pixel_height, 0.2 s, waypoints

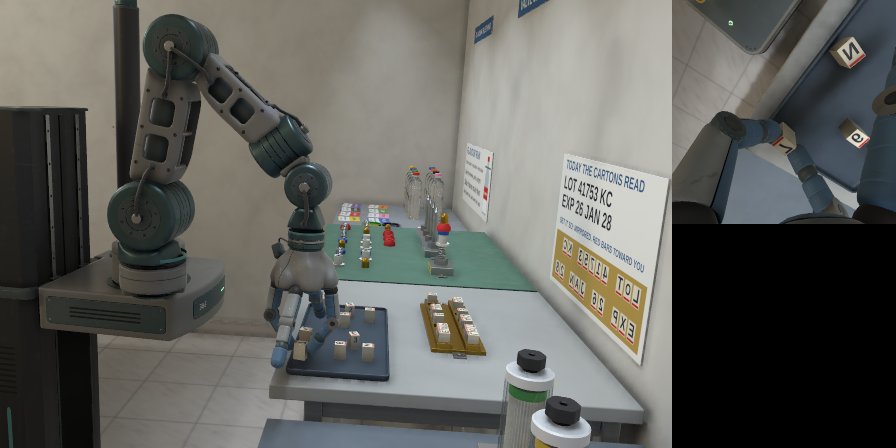R -40 389 952, -1 100 -3, 97 0 -23, 17, tips 0 -18 157, 123 0 139, 0 18 158, -122 0 140. Base. Camera 437, 1 19 98, 100 -5 0

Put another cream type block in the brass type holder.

R304325074500500500496t500501500i498500501m500497499r504500503 B500500500
